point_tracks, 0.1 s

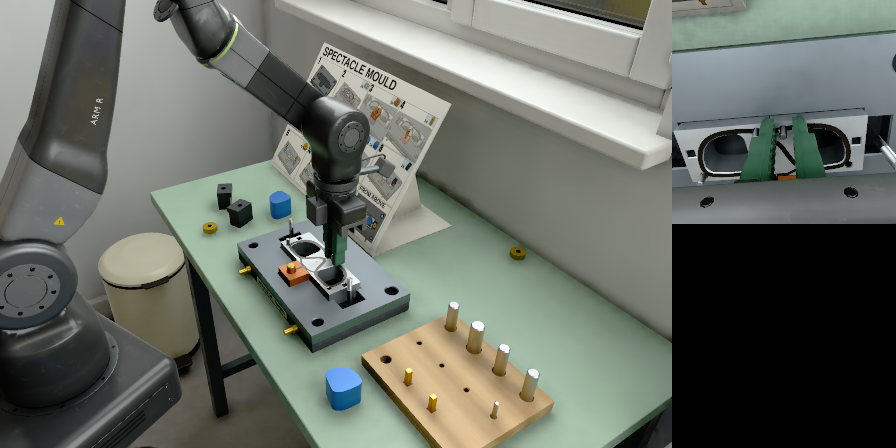R -2 50 928, -2 84 55, 52 47 -71, 14. Camera 611, 0 -83 -56
0: (334.9, 190.4, 0.862)
1: (328.5, 247.9, 0.940)
2: (339.1, 258.3, 0.916)

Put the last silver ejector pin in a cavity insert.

0: (334.4, 190.3, 0.863)
1: (327.2, 247.0, 0.943)
2: (339.7, 259.1, 0.915)
